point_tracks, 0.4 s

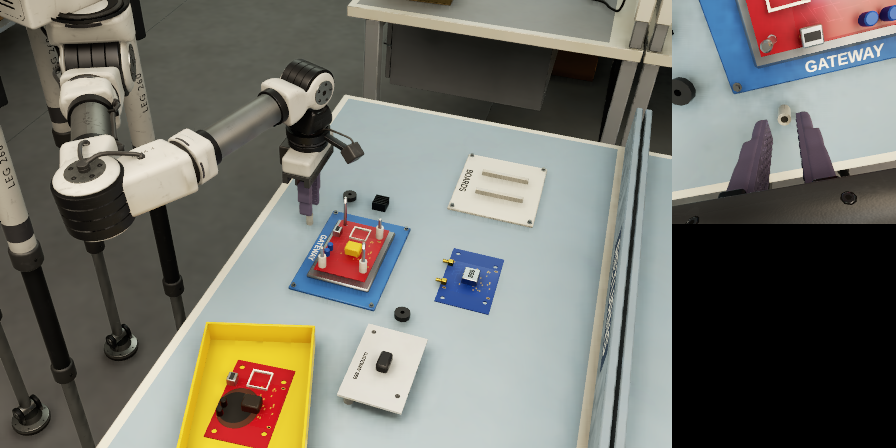R -45 -36 1292, -1 77 63, -34 59 -73, 22. Base. Camera 837, 1 -77 -63
0: (307.3, 141.9, 1.216)
1: (313.0, 194.6, 1.307)
2: (303.9, 208.9, 1.276)
base: (0.000, 0.000, 0.000)

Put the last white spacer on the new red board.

0: (307.6, 152.9, 1.229)
1: (313.3, 204.3, 1.321)
2: (304.2, 218.7, 1.290)
